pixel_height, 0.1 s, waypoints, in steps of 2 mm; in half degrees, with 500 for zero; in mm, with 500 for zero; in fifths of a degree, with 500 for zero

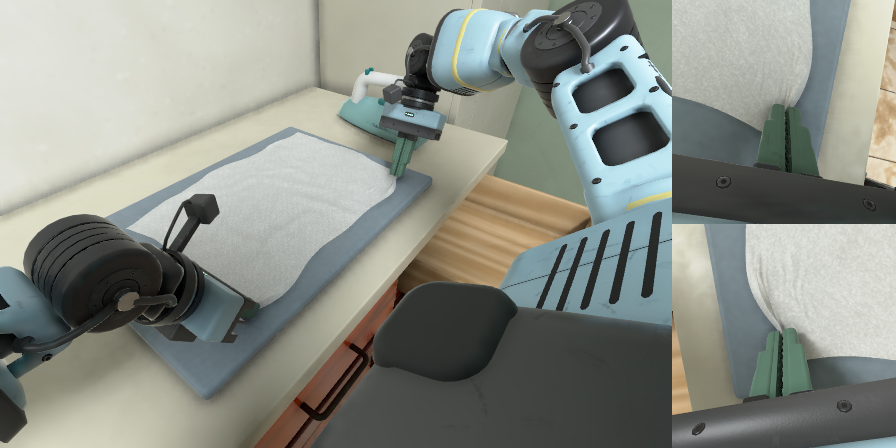R 123 373 618, -23 91 -34, -82 0 57, 2. L -114 372 284, 33 82 47, 82 0 -57, 2. Head -52 40. Camera 1299, 0 64 77, 100 0 0

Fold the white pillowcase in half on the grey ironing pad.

R396163472500501500498 L238302472499500500499
